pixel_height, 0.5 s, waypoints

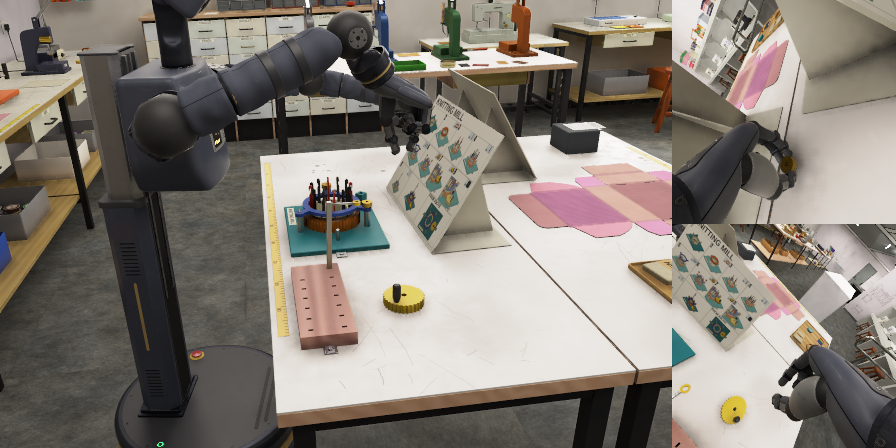R 108 311 1009, 0 100 0, 92 0 39, 4, tips 15 33 125, 16 61 125, 6 43 74, -10 40 66, -21 39 59. L 298 605 1741, 12 99 12, -74 0 68, 18, tips 15 -31 124, 24 -65 125, 6 -63 125, -10 -41 58, -21 -40 53. Base. Camera 629, -1 41 91, 100 3 0

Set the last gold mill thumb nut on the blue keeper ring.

R402144318500500500501t500499500i499500500m500500500r500501499l500500499 L439158046500500500485t501490497i499505499m500504498r500499498l500500499 B500500500
